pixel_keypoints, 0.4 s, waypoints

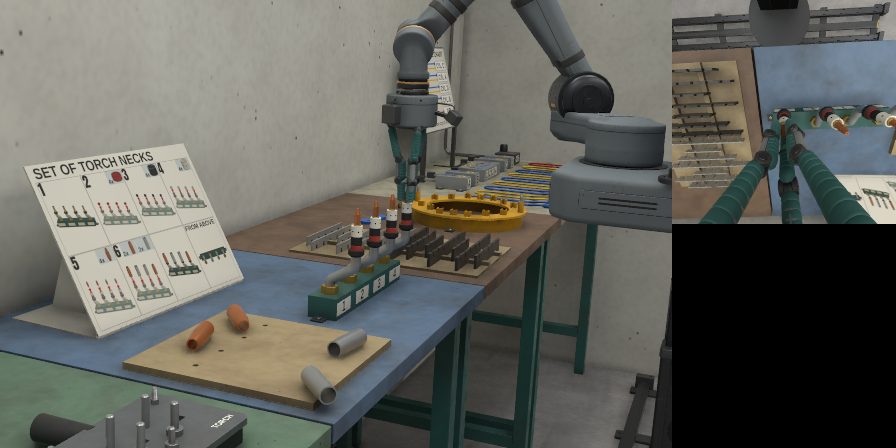R 142 -58 1761, -3 98 21, 27 21 -94, 9. Base. Camera 475, 3 -98 -21

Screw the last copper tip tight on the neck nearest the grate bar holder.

R573364500573453497568456503 B500500500
